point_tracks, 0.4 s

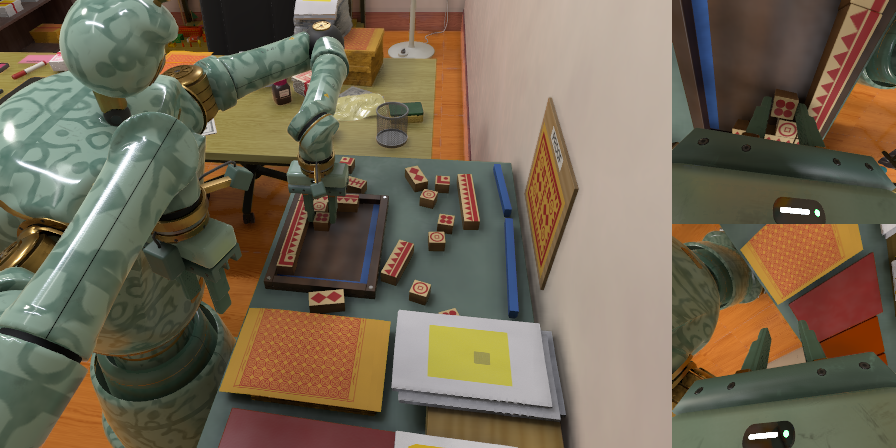R -161 88 614, 6 74 67, 87 29 -40, 39. L -29 -17 1018, 5 74 68, -98 -7 16, 35. Base. Camera 1511, -6 -73 -68
0: (179.3, 222.0, 0.534)
1: (187.6, 285.6, 0.626)
2: (224.0, 302.3, 0.602)
10: (316.4, 167.2, 0.937)
11: (308.0, 213.6, 1.022)
12: (334.1, 215.5, 1.013)
base: (0.000, 0.000, 0.000)

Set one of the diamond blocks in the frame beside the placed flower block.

0: (179.2, 221.9, 0.534)
1: (187.5, 285.6, 0.626)
2: (223.9, 302.2, 0.602)
10: (331.4, 167.3, 0.929)
11: (308.5, 209.3, 1.013)
12: (334.5, 215.7, 1.013)
